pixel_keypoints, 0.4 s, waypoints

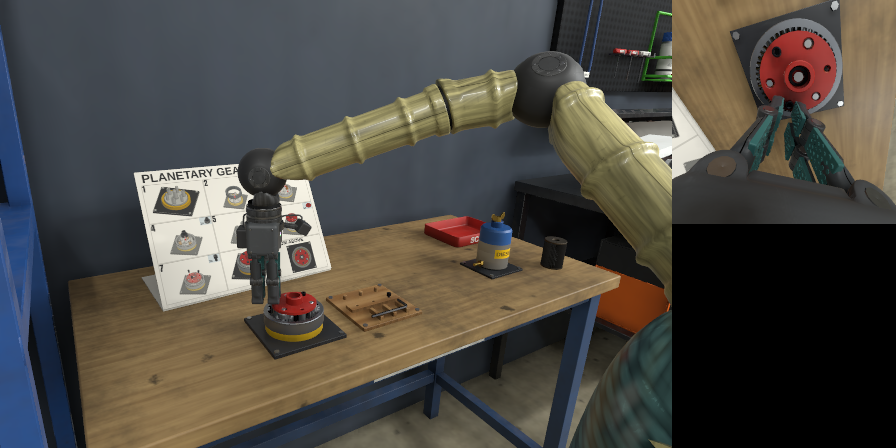R -133 130 866, -2 95 31, 1 31 -95, 14. Base. Camera 473, 3 -95 -31

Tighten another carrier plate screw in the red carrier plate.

R430515483429602474436608495 B500500500
